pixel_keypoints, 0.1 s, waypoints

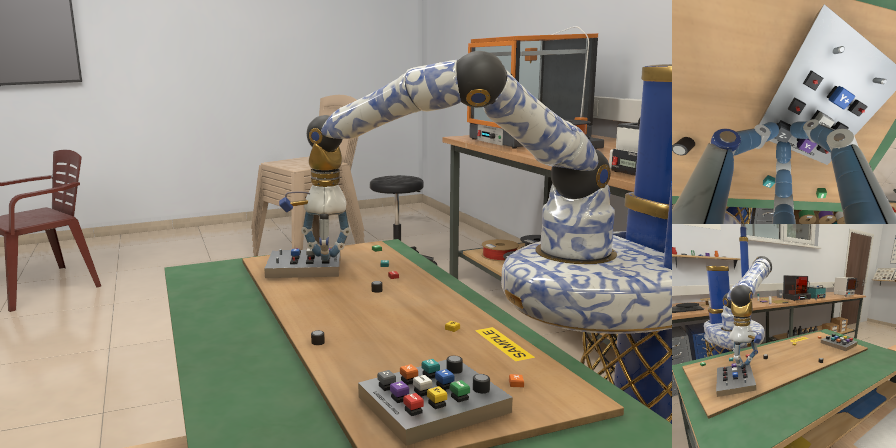R -22 59 1361, 0 96 29, 5 -29 95, 16, tips 0 -16 146, 14 9 145, -14 8 146. Base. Camera 462, -4 -97 -25

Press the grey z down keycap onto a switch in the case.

R489457500488541505489536495t500504498i494498497m507497497 B500500500
